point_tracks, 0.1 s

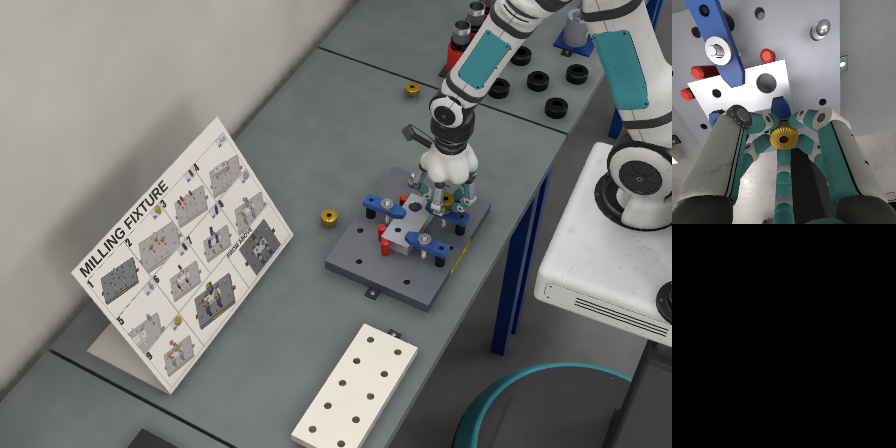R 213 -48 1868, 3 65 76, 99 7 -9, 32, tips 0 -24 145, 23 -8 146, 13 20 146, -14 19 146, -23 -7 146. Base. Camera 1497, -2 -65 -76
0: (448.6, 154.8, 1.777)
1: (431.4, 197.6, 1.870)
2: (458.3, 199.3, 1.866)
3: (0.000, -0.024, 0.145)
4: (0.023, -0.008, 0.146)
5: (0.013, 0.020, 0.146)
6: (-0.014, 0.019, 0.146)
7: (-0.023, -0.007, 0.146)
base: (0.000, 0.000, 0.000)

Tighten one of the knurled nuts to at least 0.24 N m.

0: (448.5, 154.8, 1.776)
1: (429.0, 202.9, 1.861)
2: (460.4, 193.8, 1.874)
3: (0.000, -0.033, 0.146)
4: (0.031, -0.010, 0.146)
5: (0.019, 0.026, 0.146)
6: (-0.019, 0.026, 0.146)
7: (-0.030, -0.010, 0.146)
